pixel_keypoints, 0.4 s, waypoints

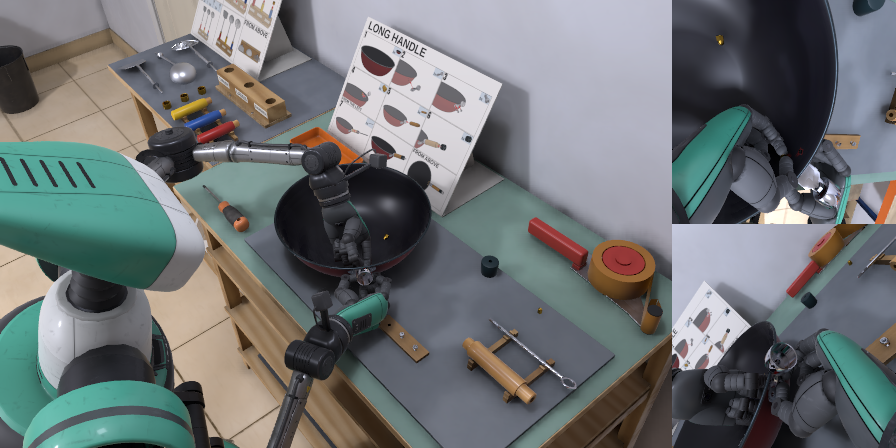R 49 91 1188, -7 -57 82, 100 -1 8, 0, tips 17 35 106, 19 54 108, 6 44 65, -10 42 58, -21 41 52. L 45 89 1187, 9 90 -42, -38 -35 -86, 0, tips 19 -37 106, 19 -55 108, 7 -45 63, -10 -42 56, -22 -42 51. Base. Camera 952, -8 -73 -68

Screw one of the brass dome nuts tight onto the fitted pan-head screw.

R533639501520572501531571501t501504498i501496499r500500500l500500500 L518486500521571499527574498t502476482i506524479m500500500r500498499l501501500 B500500500
